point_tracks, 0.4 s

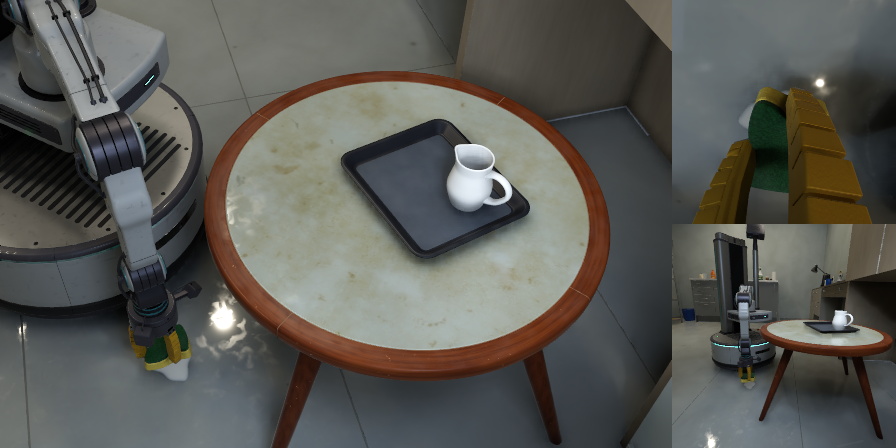R -340 240 1613, -3 66 75, -78 -48 39, 52. Camera 1438, 3 -66 -75
0: (151.9, 310.8, 1.522)
1: (173.1, 356.6, 1.599)
2: (147.1, 336.6, 1.627)

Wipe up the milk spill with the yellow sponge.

0: (152.7, 314.6, 1.531)
1: (173.1, 359.4, 1.609)
2: (148.5, 340.3, 1.635)
